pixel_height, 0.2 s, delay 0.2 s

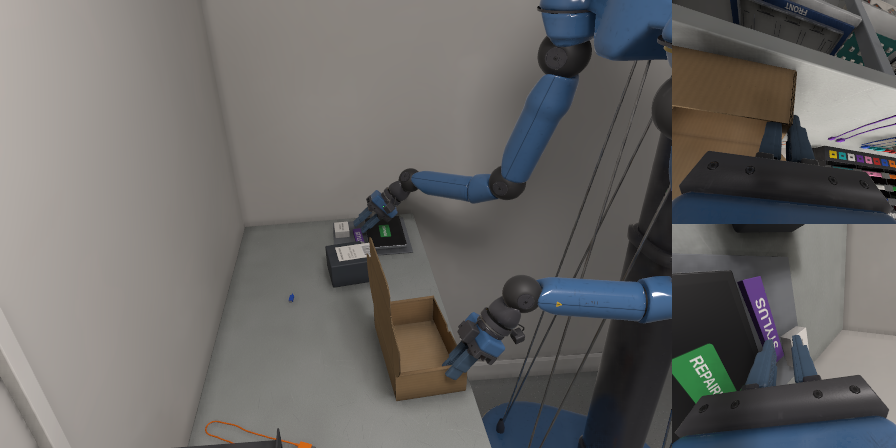R 17 835 1473, -75 67 -3, -67 -75 -2, 25. L 184 818 797, -61 79 -8, 13 0 -99, 13. Base. Camera 885, -4 49 87, 100 8 0

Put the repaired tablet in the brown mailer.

R364226042501500499500 L451372057500500499487
